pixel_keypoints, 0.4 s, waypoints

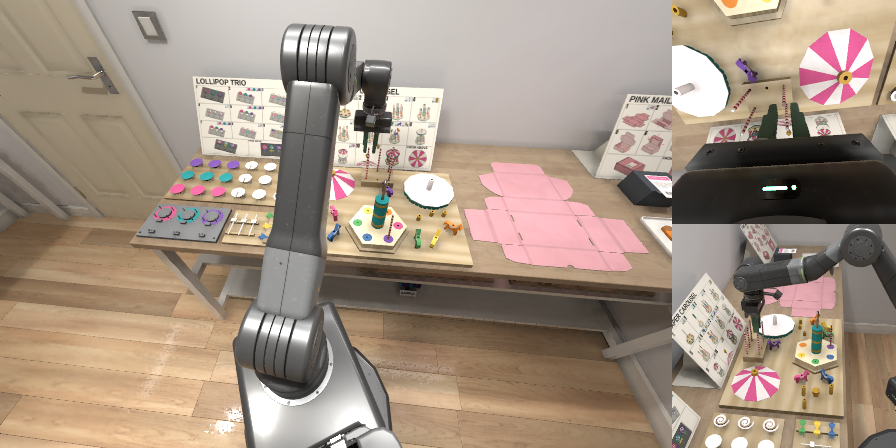R 112 -252 870, 0 64 77, -99 -10 8, 18. Camera 685, 0 -64 -77

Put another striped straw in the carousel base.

R535351533
